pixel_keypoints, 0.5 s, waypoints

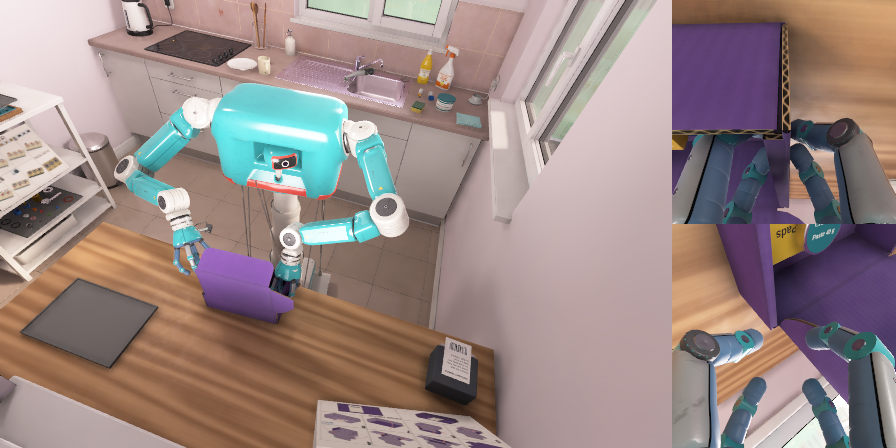R -418 132 989, 31 95 6, 25 -2 -97, 47, tips 0 -30 122, 31 0 124, 0 31 123, -29 0 124. L -165 229 1053, -19 91 36, 81 -7 59, 17, tips 0 14 122, 17 0 122, 0 -17 123, -14 0 123. Base. Camera 1840, 10 -69 -72

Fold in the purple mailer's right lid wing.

R376505512375552533380563556t500501501i498500500m500498500r501500500 L454548494457594501441599488t500513501i510500501m500489500r487500500 B501500500
